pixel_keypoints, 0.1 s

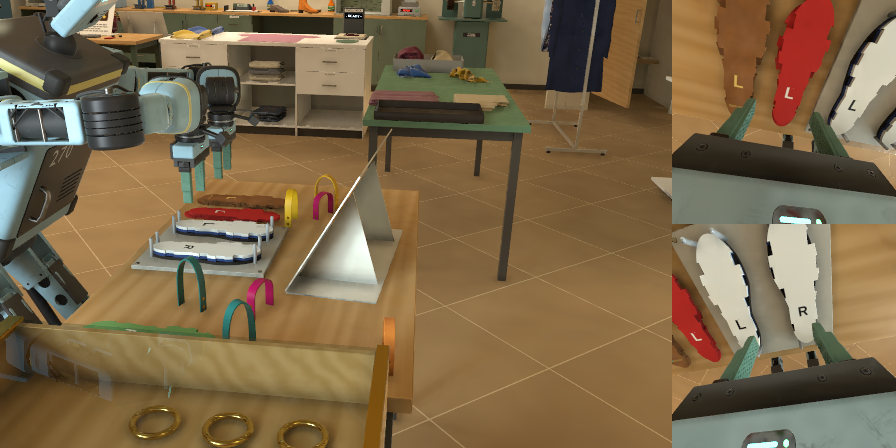R -322 -74 1543, -1 93 37, -13 36 -92, 76. L -299 -145 1798, -2 94 35, -11 34 -93, 76. Base. Camera 636, 2 -93 -35

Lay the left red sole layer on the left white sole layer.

R344378457354448459341468456 L384375502381449501391433501 B500500500
